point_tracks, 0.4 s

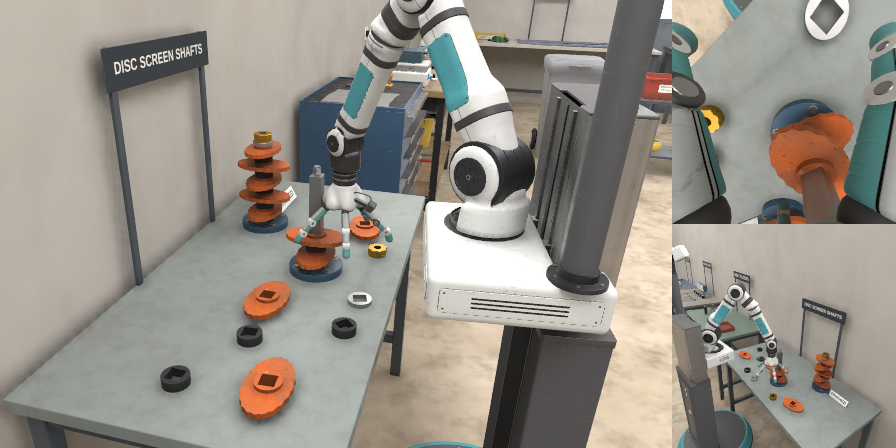R 18 35 1394, -1 91 41, -96 -12 24, 158, tips 0 -116 128, 112 -36 129, 70 96 129, -70 96 129, -112 -36 129. Base. Camera 703, 2 -91 -41
0: (343.2, 192.6, 1.345)
1: (376.9, 241.5, 1.373)
2: (308.6, 232.6, 1.415)
3: (0.000, -0.116, 0.128)
4: (0.112, -0.036, 0.129)
5: (0.070, 0.096, 0.129)
6: (-0.070, 0.096, 0.129)
7: (-0.112, -0.036, 0.129)
base: (0.000, 0.000, 0.000)

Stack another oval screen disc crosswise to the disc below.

0: (351.3, 186.2, 1.318)
1: (383.0, 239.0, 1.337)
2: (316.2, 224.7, 1.398)
3: (0.000, -0.109, 0.134)
4: (0.103, -0.033, 0.134)
5: (0.065, 0.089, 0.134)
6: (-0.065, 0.089, 0.133)
7: (-0.104, -0.034, 0.134)
